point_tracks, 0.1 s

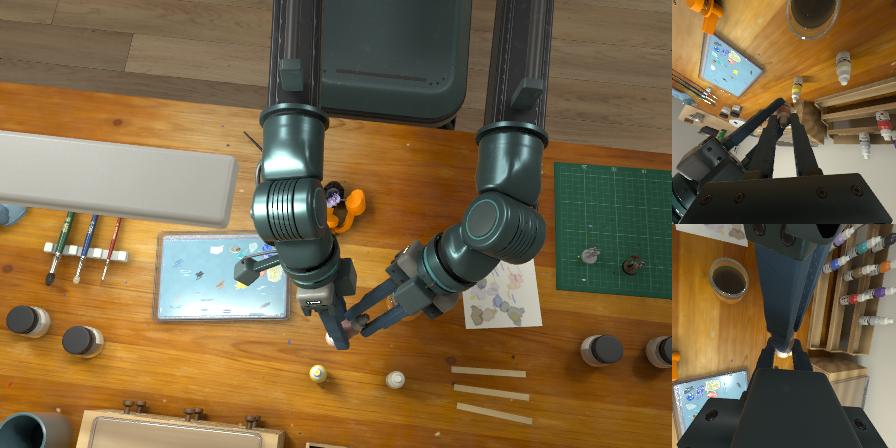R 8 142 805, 24 66 72, -9 75 -66, 23. L 34 124 780, -59 50 64, 68 73 6, 18. Camera 955, 0 -28 -96
0: (318.4, 275.9, 0.719)
1: (342.7, 316.0, 0.819)
2: (340.1, 343.8, 0.791)
10: (424.9, 277.9, 0.703)
11: (371.5, 329.7, 0.781)
12: (351.3, 308.3, 0.779)

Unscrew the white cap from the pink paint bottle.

0: (317.8, 276.6, 0.718)
1: (341.3, 324.0, 0.810)
2: (340.0, 337.0, 0.797)
10: (425.9, 278.0, 0.704)
11: (368.1, 320.6, 0.785)
12: (355.9, 315.6, 0.776)
